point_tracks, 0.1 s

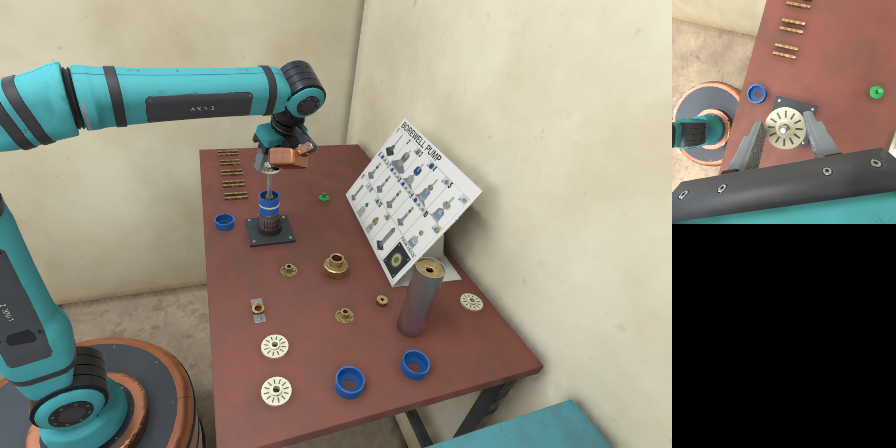R -162 -148 887, -41 52 75, 70 -36 62, 50. Camera 624, 11 -81 -58
0: (283.1, 126.4, 0.797)
1: (256.3, 165.5, 0.866)
2: (279.7, 158.2, 0.909)

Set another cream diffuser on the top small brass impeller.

0: (282.2, 143.2, 0.819)
1: (256.9, 179.9, 0.889)
2: (278.5, 172.5, 0.930)
